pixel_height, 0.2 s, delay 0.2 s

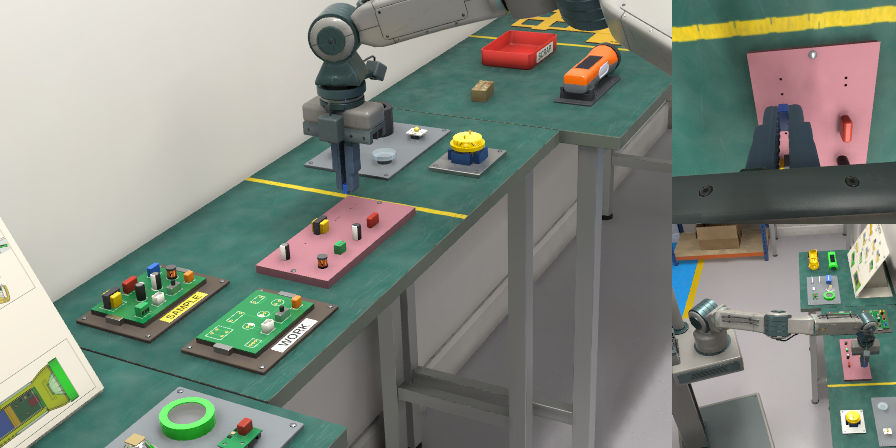R -28 641 1512, 0 100 1, 86 1 -51, 7. Camera 700, -3 42 91, 100 7 0

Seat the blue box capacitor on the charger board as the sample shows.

R320200066500500500493
